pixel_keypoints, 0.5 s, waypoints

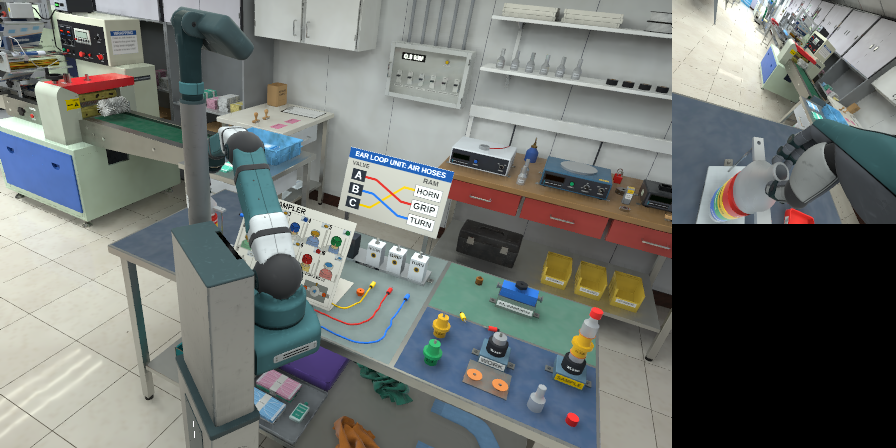R -476 -118 1640, -11 88 47, -42 -47 78, 19, tips 14 26 124, 24 60 125, 7 60 125. Base. Camera 1786, 9 -88 -47

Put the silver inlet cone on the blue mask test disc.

R370409503372456506371452499t502518495i498492498m499493497 B500500500
